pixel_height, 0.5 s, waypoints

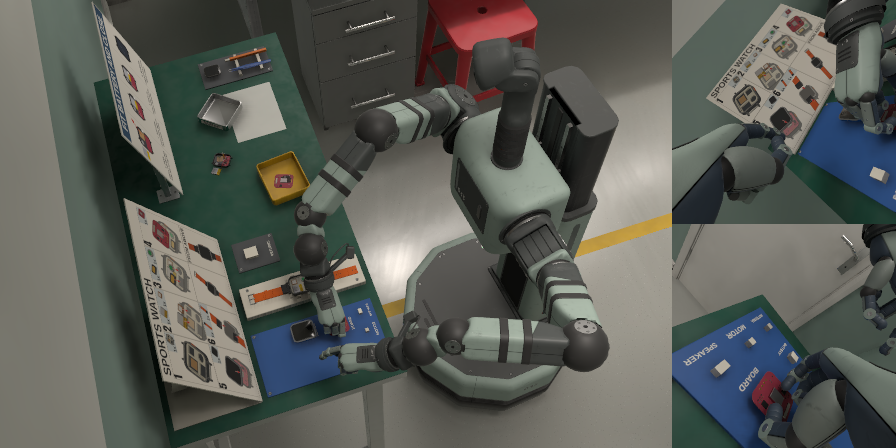R -98 1632 729, 1 100 -5, 30 -5 -95, 10, tips 14 24 90, 15 56 92, 6 36 62, -8 34 55. L -72 1548 601, -30 95 1, 95 30 -6, 0, tips 28 -65 79, 24 -92 102, 5 -34 53, -9 -32 49. Base. Camera 1647, -5 85 52, 100 6 0

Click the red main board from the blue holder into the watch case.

R336325011500500500494t500505500i500497499m500500500r500500500 L346365099t500500501i500500500m500500500r500500501 B500500500
